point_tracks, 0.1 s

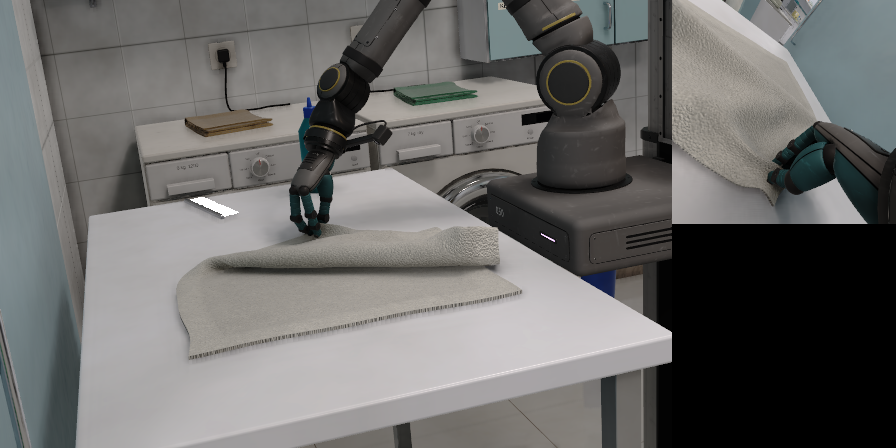R -30 7 1274, 10 96 28, -65 27 -70, 1, tips 12 28 105, 18 42 105, 3 41 105. Camera 374, -10 -96 -28
0: (305.8, 148.2, 1.240)
1: (319.6, 226.1, 1.281)
2: (310.2, 230.0, 1.266)
3: (0.012, 0.028, 0.105)
4: (0.018, 0.042, 0.105)
5: (0.003, 0.041, 0.105)

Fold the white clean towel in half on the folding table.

0: (299.1, 129.6, 1.221)
1: (313.0, 209.4, 1.261)
2: (303.7, 213.0, 1.247)
3: (0.017, 0.060, 0.088)
4: (0.016, 0.021, 0.094)
5: (0.004, 0.032, 0.099)
